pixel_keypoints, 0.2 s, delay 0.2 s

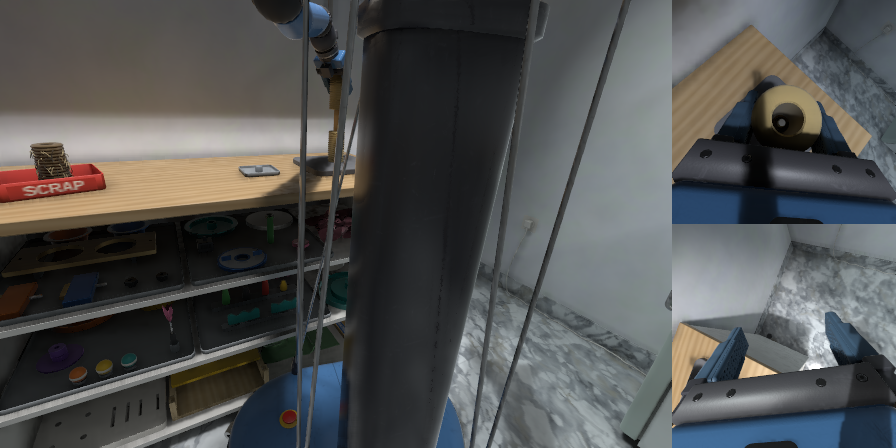R 426 -428 999, 17 51 84, 84 37 -39, 94. L 13 -451 1060, 28 48 83, 88 21 -42, 60. Base. Camera 996, 4 -93 -37

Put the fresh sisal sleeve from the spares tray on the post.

R641241500 L491283525511329526493328520 B500500500
